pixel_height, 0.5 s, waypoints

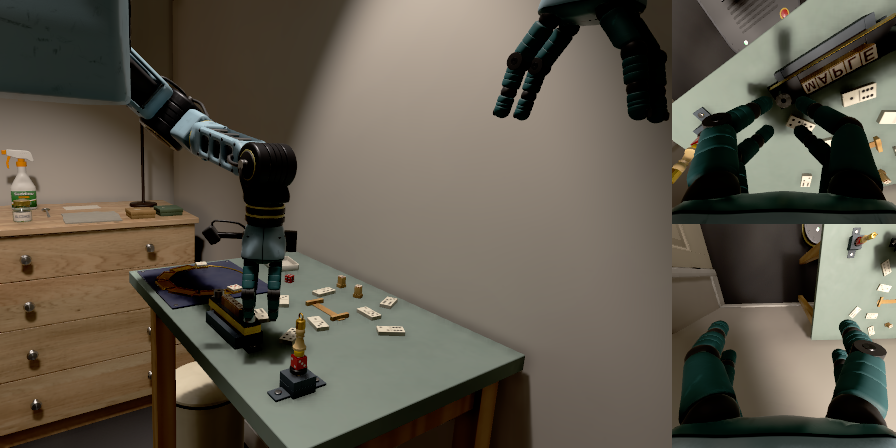R 229 -39 461, 0 100 0, -59 0 81, 112, tips 19 -66 131, 19 66 131, -19 66 131, -19 -66 131. L -99 275 682, 0 100 0, -10 0 100, 23, tips 19 19 131, 19 -20 131, -19 -19 131, -19 20 131. Base. Camera 343, 1 20 98, 100 -6 0

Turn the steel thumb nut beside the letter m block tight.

R572105381i500500500 L261310059500500500499t500500500i500500501m500500500r500500500 B500500501
